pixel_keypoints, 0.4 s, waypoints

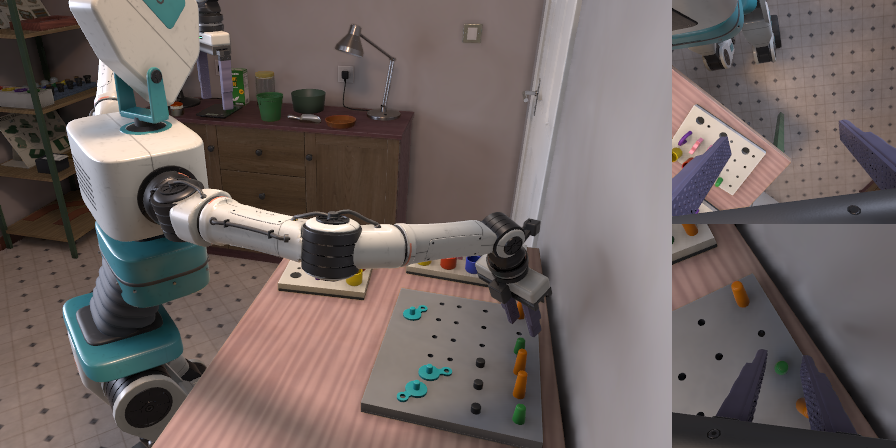R 369 193 1073, 37 68 64, 57 37 -73, 40. L -304 -318 1392, 0 89 45, -56 -37 74, 128. Camera 1555, 0 -89 -45

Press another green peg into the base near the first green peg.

R673607513671649511695672512 L376240500370304500393321500
